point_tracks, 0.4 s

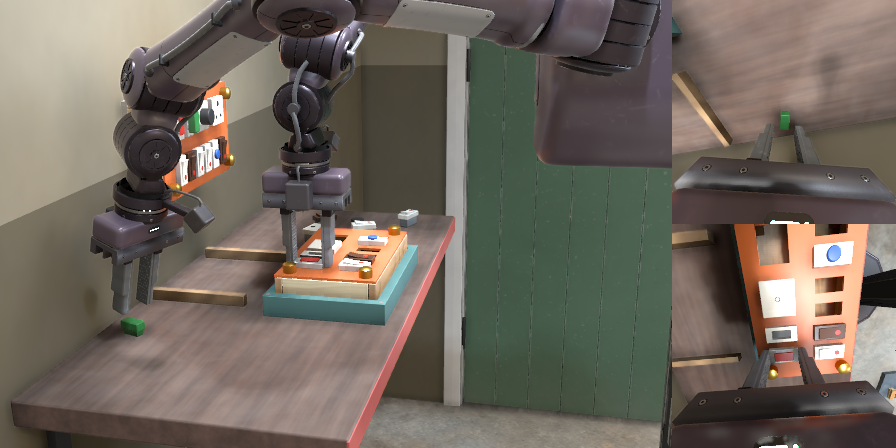R -36 45 1152, 3 96 28, 97 4 -26, 39. L -257 94 1070, -18 90 40, -56 24 -79, 29. Base. Camera 432, -3 -96 -28
0: (305.1, 169.8, 1.118)
1: (287.9, 254.7, 1.159)
2: (329.5, 257.0, 1.144)
10: (140.0, 211.1, 1.022)
11: (117.3, 303.2, 1.050)
12: (146.3, 291.0, 1.089)
base: (0.000, 0.000, 0.000)

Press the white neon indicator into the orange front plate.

0: (305.2, 173.4, 1.119)
1: (301.7, 258.8, 1.156)
2: (315.9, 259.6, 1.150)
10: (138.0, 212.2, 1.022)
11: (115.6, 304.3, 1.050)
12: (144.6, 292.0, 1.089)
